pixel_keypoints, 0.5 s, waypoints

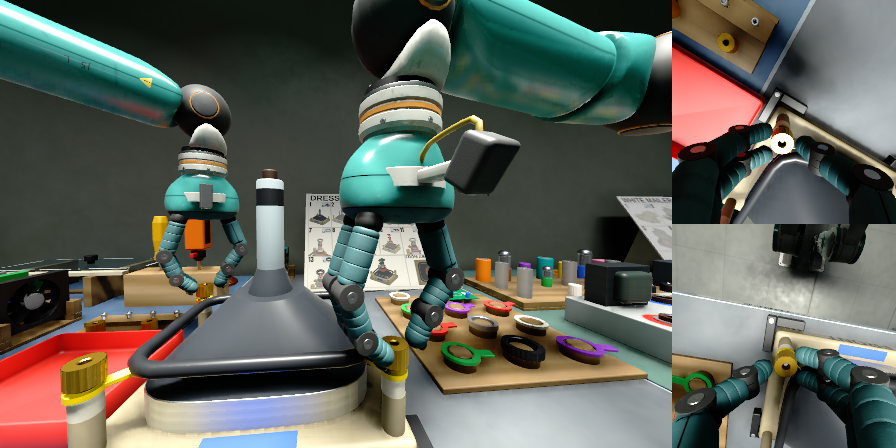R 47 85 176, 0 100 4, -95 1 -32, 20, tips 0 -19 145, 12 18 147, -12 18 147. L -188 80 326, 0 100 4, 84 -2 55, 20, tips 0 19 145, 12 -18 146, -12 -18 146. Base. Head -7 2. Camera 196, 0 -100 -4

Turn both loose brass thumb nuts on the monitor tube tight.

R558430503552639589563683409t500500499i500500500m500500500 L368458501374575527363587473t500500500i500500500m500501500 B500500500 E500500
